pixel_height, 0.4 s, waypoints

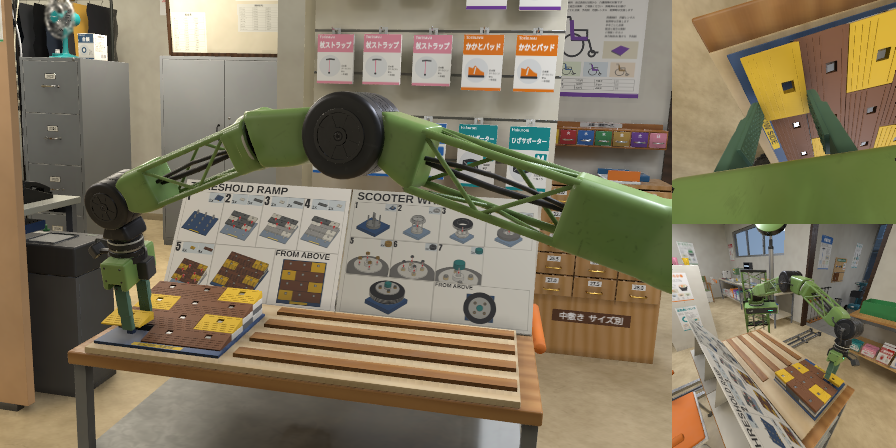R -365 424 1220, 5 98 20, 23 -21 95, 56. Base. Camera 478, 1 19 98, 100 -3 0

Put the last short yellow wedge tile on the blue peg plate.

R137320049500500500490 B500500500
